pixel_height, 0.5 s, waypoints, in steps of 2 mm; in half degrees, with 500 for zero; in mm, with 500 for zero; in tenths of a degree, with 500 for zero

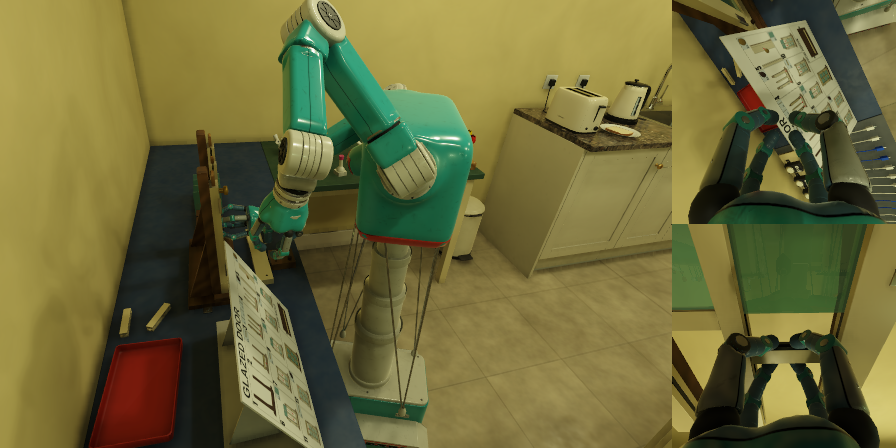R -279 625 923, -96 0 -29, 20 -72 -67, 22, tips 0 -17 122, 18 0 122, 0 18 123, -18 0 122. L -88 446 597, -28 94 18, 87 16 47, 19, tips 0 16 123, 17 0 123, 0 -16 123, -17 0 123. Base. Camera 1585, 4 55 84, 100 -7 0

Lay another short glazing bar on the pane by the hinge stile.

R219228471499500500486t501510495i481502490m502480489r519502491 L271244570500499499499t500500500i501500500m500499501r500500500 B500500500
